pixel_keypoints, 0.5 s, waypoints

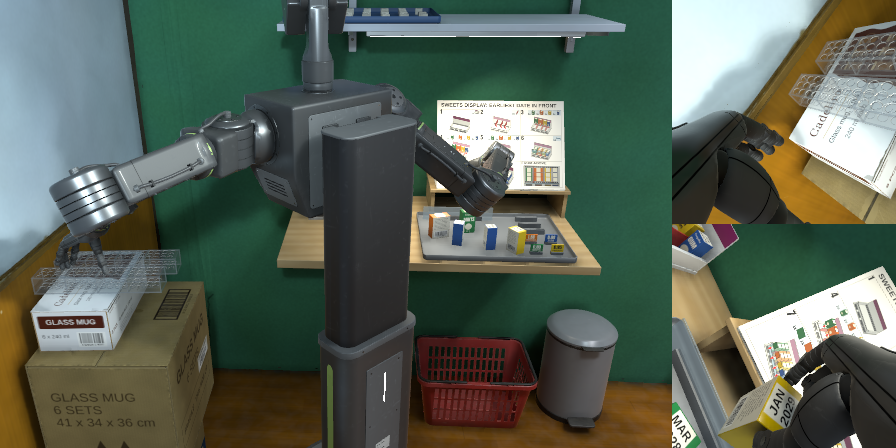R 437 -128 1900, 14 68 72, -37 -64 67, 26, tips 13 13 104, 13 64 105, 5 38 53, -8 36 47, -18 35 43. L -551 94 1342, 0 92 40, 92 16 -37, 81, tips 13 10 103, 18 -89 104, 3 -90 105, -11 -90 102, -24 -88 86. Base. Camera 802, 0 -92 -40

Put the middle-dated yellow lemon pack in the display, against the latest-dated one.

R583392520595436519594426513t501514498i501486497r500500500l500499501 L243487500270568500236555500 B500500500
